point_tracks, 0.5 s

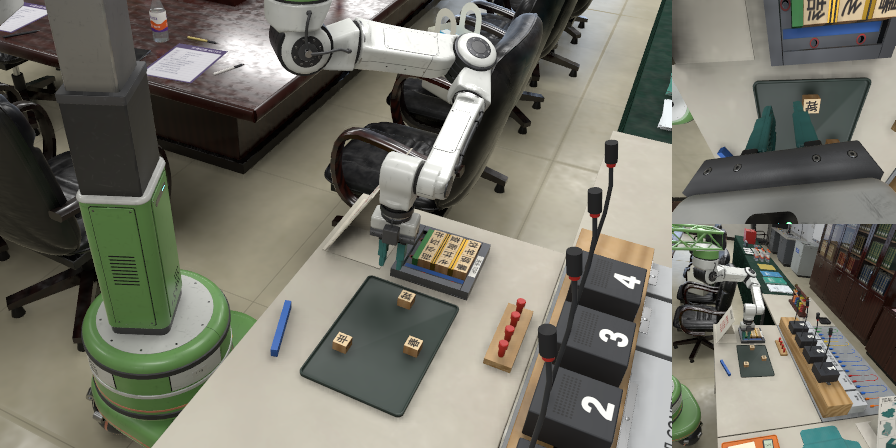R 120 78 1468, -3 79 61, 95 22 -24, 27. Base. Camera 1042, 3 -80 -61
0: (395.3, 214.8, 1.395)
1: (380.1, 256.7, 1.473)
2: (401.1, 261.7, 1.462)
base: (0.000, 0.000, 0.000)

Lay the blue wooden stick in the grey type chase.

0: (335.0, 236.8, 1.333)
1: (322.2, 280.0, 1.410)
2: (344.3, 283.9, 1.403)
